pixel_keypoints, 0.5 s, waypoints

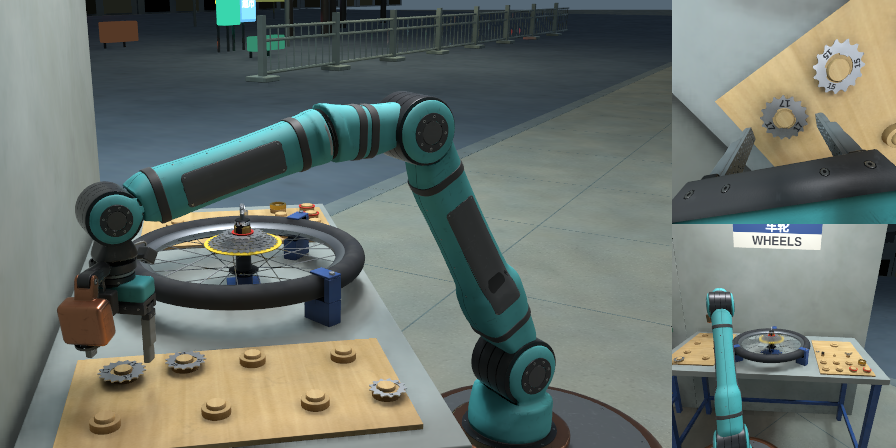R -337 198 1243, 0 96 29, 99 5 -16, 85. Camera 601, 0 -96 -28

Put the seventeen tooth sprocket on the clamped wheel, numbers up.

R280603506255706506317714507
